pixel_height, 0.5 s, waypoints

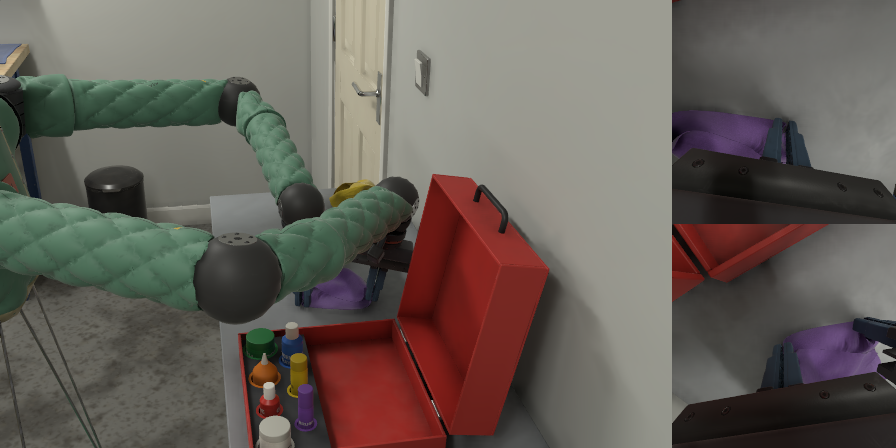R 79 791 1283, -17 98 1, -98 -17 7, 2. L -60 818 1300, 1 100 0, -97 1 25, 8. Base. Camera 831, 0 45 90, 100 -1 0

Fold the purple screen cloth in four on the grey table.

R372292039500499498503 L305300011500500500495 B500500500
